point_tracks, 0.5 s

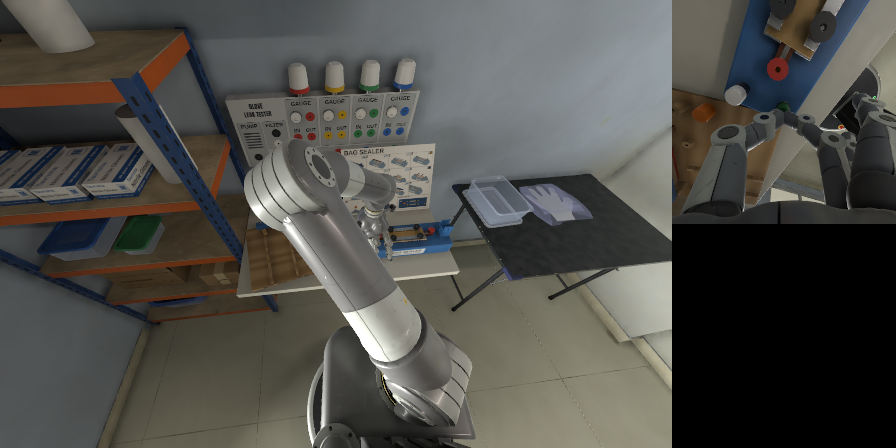R 122 67 882, 0 61 79, 51 68 -53, 0, tips 0 -10 175, 30 97 175, 0 6 176, -30 99 175. Base. Camera 1682, 0 -61 -79
0: (370.5, 221.0, 0.787)
1: (365.3, 238.5, 0.887)
2: (368.3, 242.2, 0.877)
3: (0.000, -0.010, 0.175)
4: (0.030, 0.097, 0.175)
5: (0.000, 0.006, 0.176)
6: (-0.030, 0.099, 0.175)
base: (0.000, 0.000, 0.000)

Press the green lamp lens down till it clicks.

0: (370.9, 219.6, 0.782)
1: (363.4, 234.5, 0.890)
2: (371.1, 244.0, 0.863)
3: (0.000, -0.028, 0.176)
4: (0.030, 0.125, 0.157)
5: (0.000, 0.026, 0.178)
6: (-0.030, 0.124, 0.157)
